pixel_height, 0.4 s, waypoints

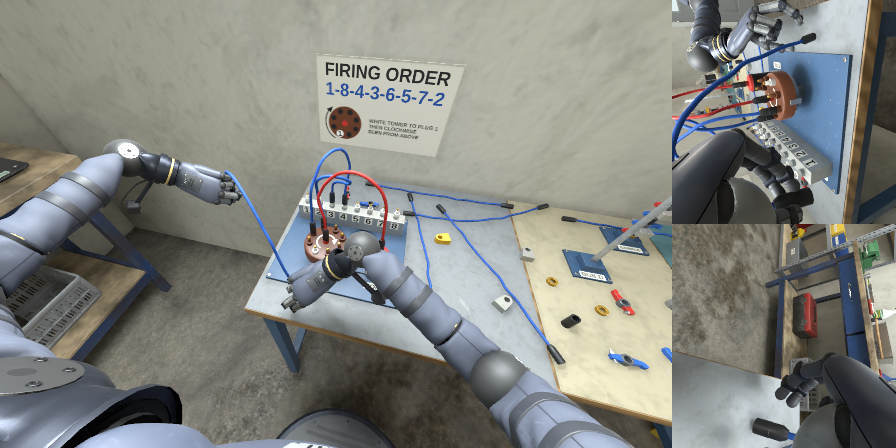R -82 592 302, -34 86 37, -74 0 -67, 47, tips 16 16 124, 23 78 125, 7 78 125, -10 40 66, -21 39 60. L -274 444 515, 30 65 70, -84 -17 51, 10, tips 15 -33 125, 24 -58 126, 6 -59 125, -10 -43 56, -22 -42 51. Base. Camera 638, 0 74 67, 100 0 0

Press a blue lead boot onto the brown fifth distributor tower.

R295291030502500501487t500506500i500493500m500492500r500500499l500500500 L231192195500500500490t502482494i498510497m500508496r500500500l500500500 B500500500
